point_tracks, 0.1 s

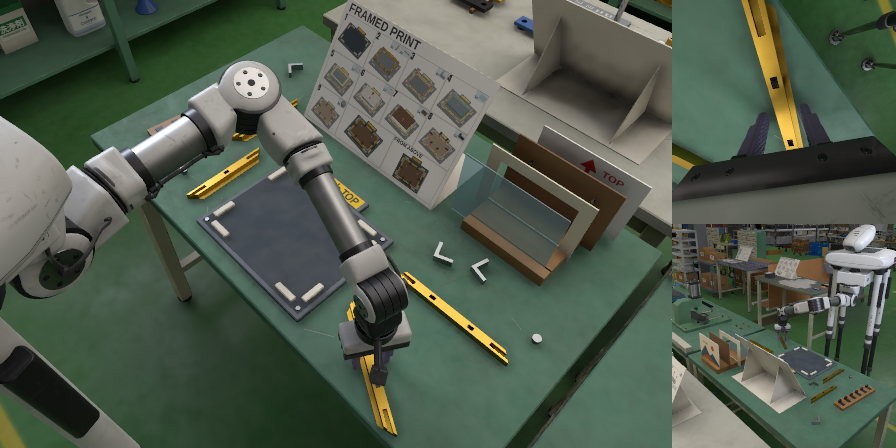R 61 241 964, -1 61 79, -97 17 -15, 44. Base. Camera 931, 1 -61 -80
0: (374.2, 327.6, 0.869)
1: (386.7, 354.4, 0.969)
2: (351.9, 362.0, 0.959)
base: (0.000, 0.000, 0.000)

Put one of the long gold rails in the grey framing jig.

0: (374.1, 327.5, 0.868)
1: (375.9, 356.7, 0.965)
2: (362.8, 359.6, 0.962)
